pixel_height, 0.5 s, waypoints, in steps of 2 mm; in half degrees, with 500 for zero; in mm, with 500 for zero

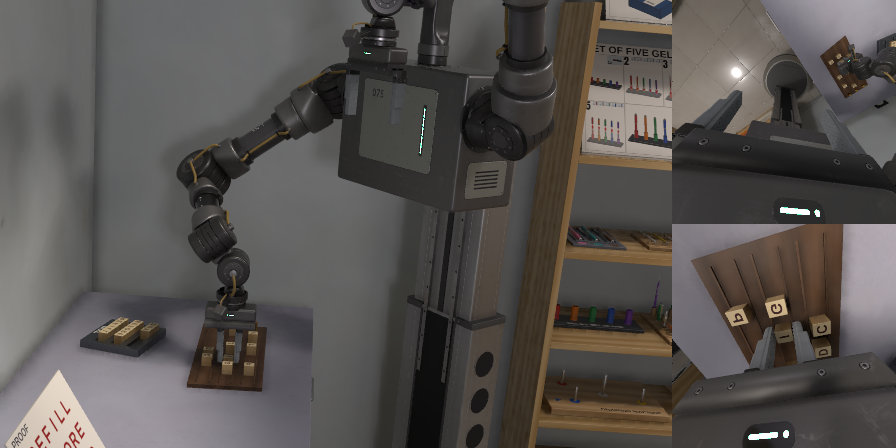R -176 778 1835, 0 100 0, -100 0 -5, 25. L 82 184 1609, 0 100 0, -64 0 77, 110. Camera 1562, 2 24 97, 100 -8 0

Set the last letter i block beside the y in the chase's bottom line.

R227348400500500500475 L371112689500500500500
